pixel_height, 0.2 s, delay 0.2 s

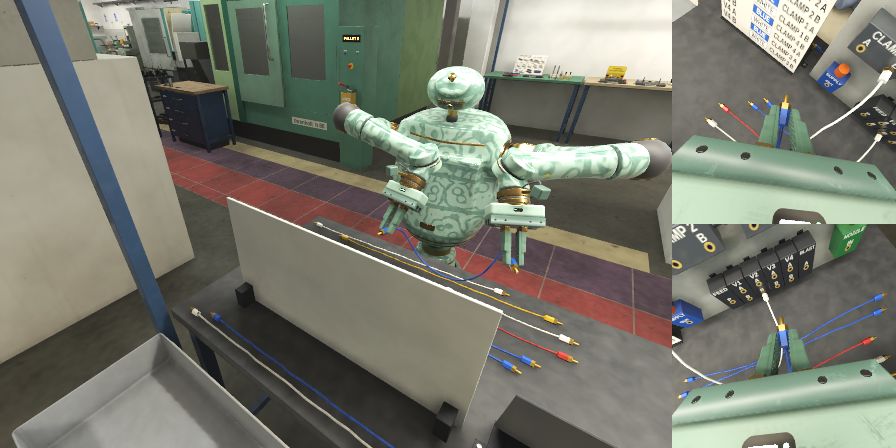R 134 470 753, -49 77 -42, -65 0 76, 15. L 382 442 571, -9 77 -63, -99 0 15, 15. Base. Camera 701, -1 52 86, 100 1 0

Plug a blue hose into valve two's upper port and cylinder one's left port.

R376262159500480499492 L494269265500533500493 B500500500
